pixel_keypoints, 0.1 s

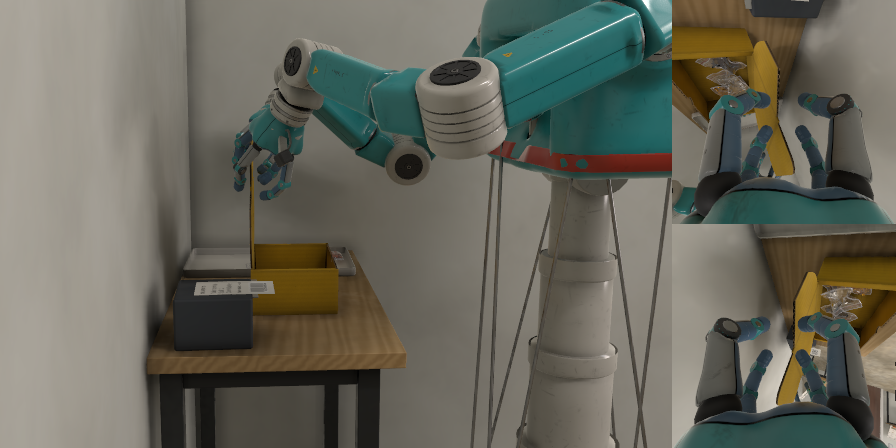R -157 -105 1497, -37 87 -31, 71 5 -70, 44, tips 0 -29 123, 29 0 123, 0 29 123, -29 0 123. L -127 -67 1239, -45 73 52, -57 21 -79, 44, tips 0 29 123, 28 0 123, 0 -28 123, -28 0 123. Base. Camera 368, 1 -99 -17

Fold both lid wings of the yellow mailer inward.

R441339501406418499426419502t500505500i495500500m500495500r505500500 L449349501405445503428436499t500495500i495500500m500505500r505500500
